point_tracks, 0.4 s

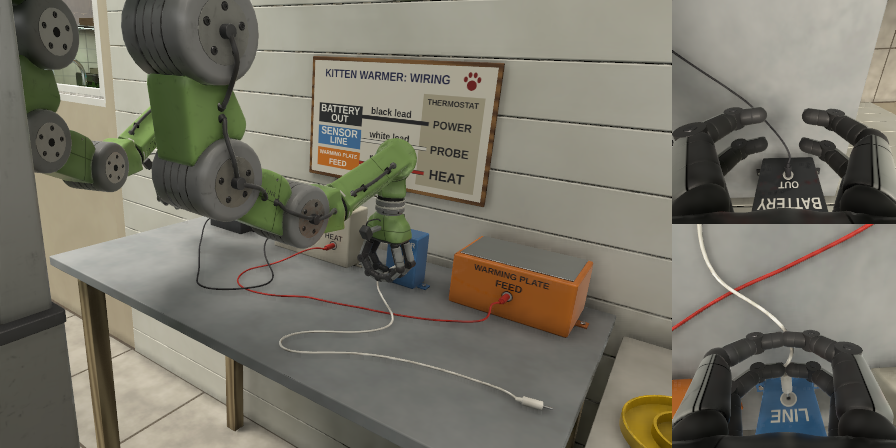R 102 116 1064, -5 95 31, -78 -23 58, 0, tips 18 -5 131, 18 4 132, -18 9 129, -18 -7 129. L -406 -45 1287, -4 95 31, -77 -23 60, 34, tips 18 25 130, 18 -25 131, -18 -25 131, -18 25 131. Base. Camera 466, 5 -95 -30
0: (387.5, 224.2, 1.027)
1: (387.1, 279.0, 1.058)
2: (379.2, 276.3, 1.070)
3: (0.018, -0.005, 0.131)
4: (0.018, 0.004, 0.132)
5: (-0.018, 0.009, 0.129)
6: (-0.018, -0.007, 0.129)
10: (174.5, 159.5, 1.250)
11: (171.1, 203.5, 1.303)
12: (183.4, 207.8, 1.270)
13: (0.018, 0.025, 0.130)
14: (0.018, -0.025, 0.131)
15: (-0.018, -0.025, 0.131)
16: (-0.018, 0.025, 0.131)
base: (0.000, 0.000, 0.000)

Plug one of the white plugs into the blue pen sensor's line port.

0: (390.2, 222.8, 1.035)
1: (389.8, 277.2, 1.067)
2: (382.0, 274.5, 1.079)
3: (0.018, 0.012, 0.118)
4: (0.018, -0.022, 0.110)
5: (-0.018, -0.012, 0.114)
6: (-0.018, 0.014, 0.114)
10: (174.5, 159.5, 1.250)
11: (171.1, 203.5, 1.303)
12: (183.3, 207.8, 1.270)
15: (-0.018, -0.026, 0.131)
